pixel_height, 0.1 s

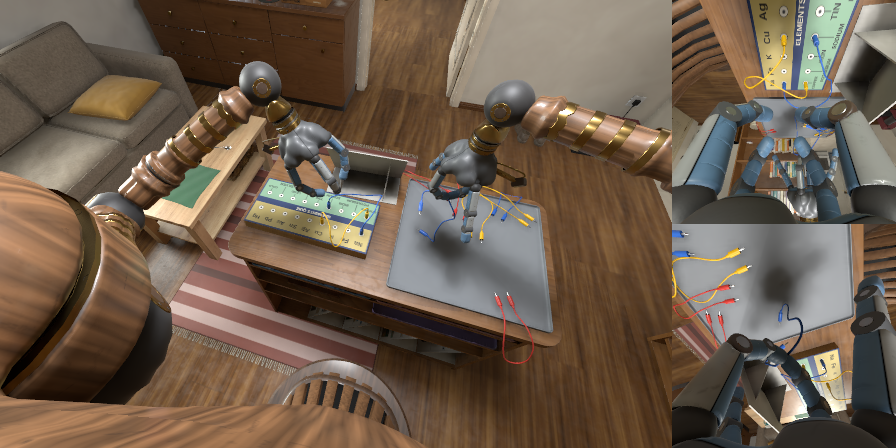R 300 596 481, -7 100 2, -99 -7 -13, 0, tips 0 -8 164, 128 0 172, 0 8 164, -116 0 177. L -14 561 503, 49 86 -16, -36 36 86, 51, tips 0 35 179, 35 0 179, 0 -35 179, -35 0 179. Base. Camera 811, 0 83 55, 100 0 0

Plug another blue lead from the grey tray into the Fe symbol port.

R452183267499505503501t500507495i501500500m500490493r500500500 L330182250500500500501t500501500i501500500m500500500r500500500 B500500500
